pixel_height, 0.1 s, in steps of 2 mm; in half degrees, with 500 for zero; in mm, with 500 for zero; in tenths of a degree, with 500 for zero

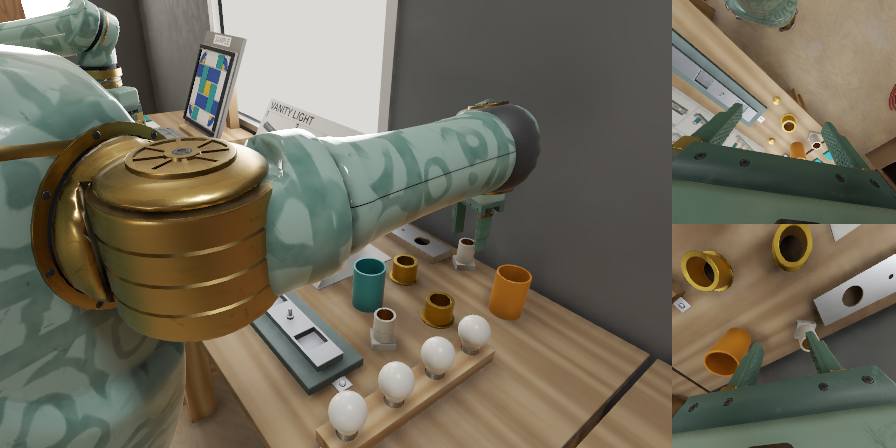R 260 398 702, 7 100 3, -32 0 95, 60. L -392 270 747, 0 100 0, -92 0 38, 110. Base. Camera 1298, 1 48 88, 100 -2 0

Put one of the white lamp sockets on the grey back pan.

R469228449506516475500 L117154514 B500500500
